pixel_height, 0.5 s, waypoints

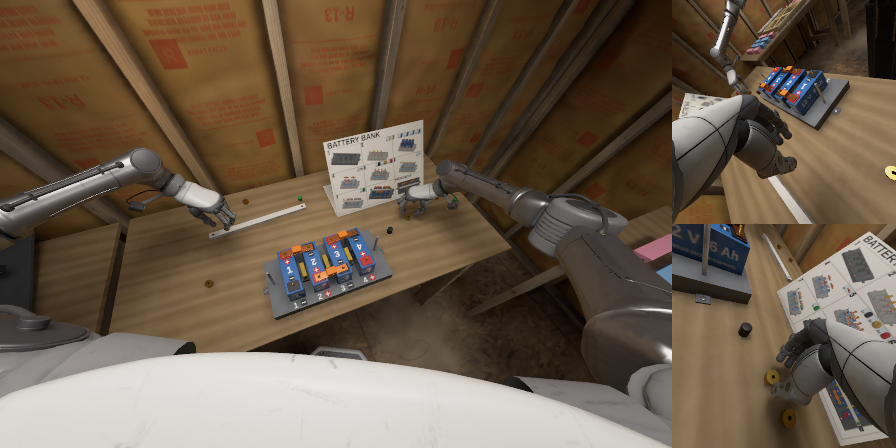R 299 714 554, 0 100 0, -94 0 35, 33, tips 14 26 134, 26 75 135, 7 75 136, -11 44 71. L -358 568 392, 0 100 0, -100 0 6, 28, tips 15 -28 135, 26 -73 135, 6 -72 135, -11 -43 71. Base. Head 5 55. Camera 761, 0 82 57, 100 0 0

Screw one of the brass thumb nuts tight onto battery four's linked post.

R407215020500500500490t501505500i500495500m500494499r500500499 L219223193500501500501t500500499m501499501r500500500 B500500500 E501500
